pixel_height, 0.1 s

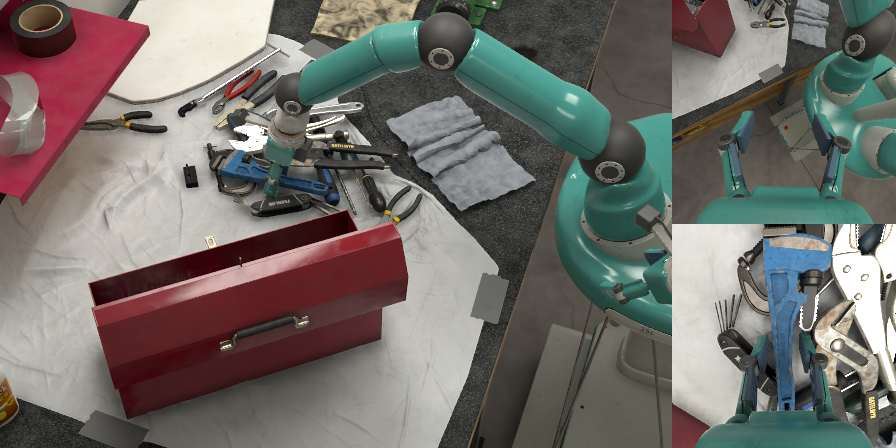R -126 1517 1432, -19 98 6, 35 1 94, 39. L 405 1245 987, -32 73 60, 80 -12 58, 73. Camera 1543, -1 75 66, 100 1 0

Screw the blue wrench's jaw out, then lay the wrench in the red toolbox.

R275179026500500500461 L630273298
